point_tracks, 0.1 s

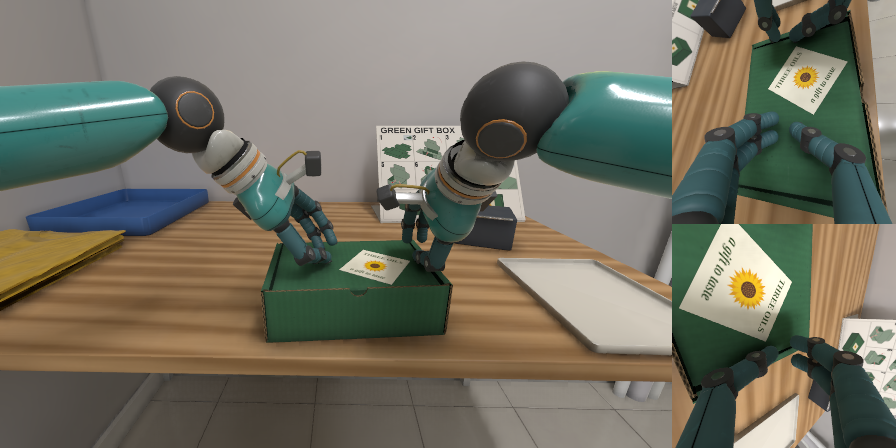R 120 30 435, -7 50 87, -6 -87 49, 13, tips 0 -15 145, 12 15 147, -12 15 147. L -19 34 430, 56 61 56, 4 66 -75, 11, tips 0 15 145, 12 -14 146, -12 -14 146. Base. Head 0 18. Camera 261, 0 -95 -31
0: (450.1, 196.8, 0.331)
1: (419.1, 254.0, 0.427)
2: (414.8, 233.7, 0.443)
3: (0.000, -0.015, 0.145)
4: (0.012, 0.015, 0.147)
5: (-0.012, 0.015, 0.147)
10: (264.2, 191.2, 0.362)
11: (322.0, 254.5, 0.418)
12: (321.9, 239.0, 0.441)
13: (0.000, 0.015, 0.145)
14: (0.012, -0.014, 0.146)
15: (-0.012, -0.014, 0.146)
base: (0.000, 0.000, 0.000)
head: (-0.001, 0.315)

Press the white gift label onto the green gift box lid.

0: (449.1, 197.7, 0.332)
1: (418.5, 255.3, 0.427)
2: (414.0, 234.0, 0.444)
3: (0.000, -0.017, 0.146)
10: (264.9, 194.8, 0.364)
11: (322.0, 259.3, 0.417)
12: (321.9, 240.9, 0.445)
13: (0.000, 0.021, 0.147)
15: (-0.012, -0.014, 0.147)
